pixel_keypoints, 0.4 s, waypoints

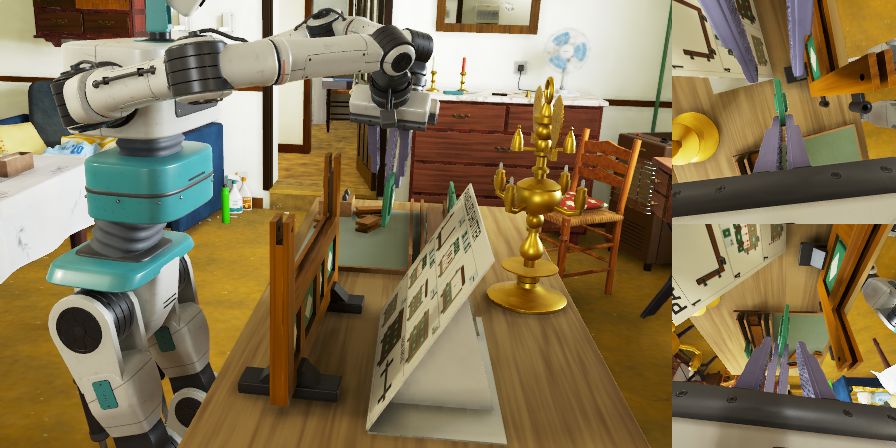R 97 -106 1293, 5 62 78, -97 -16 18, 38. L 110 -83 1378, -14 98 11, -97 -16 19, 7. Base. Camera 546, 3 -96 -29

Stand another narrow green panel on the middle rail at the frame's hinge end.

R552380539566451536536445536 L565342500551433500560435501 B500500500
